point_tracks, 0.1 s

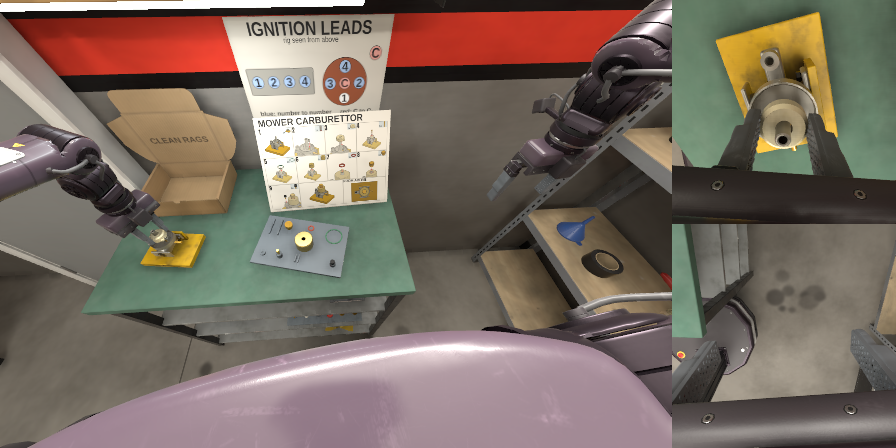R 403 -74 496, 0 57 82, 98 -15 11, 110. L -504 28 627, 0 57 82, 37 -76 53, 38. Base. Camera 632, 0 -57 -82
0: (562.6, 142.7, 0.397)
1: (490.7, 193.7, 0.489)
2: (543.4, 185.8, 0.502)
10: (121.4, 205.6, 0.529)
11: (162.9, 225.0, 0.643)
12: (146.4, 241.2, 0.612)
base: (0.000, 0.000, 0.000)

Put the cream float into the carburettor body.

0: (562.8, 142.8, 0.397)
1: (490.8, 193.7, 0.489)
2: (543.5, 185.9, 0.502)
10: (121.4, 205.7, 0.529)
11: (164.9, 223.0, 0.647)
12: (144.3, 243.4, 0.608)
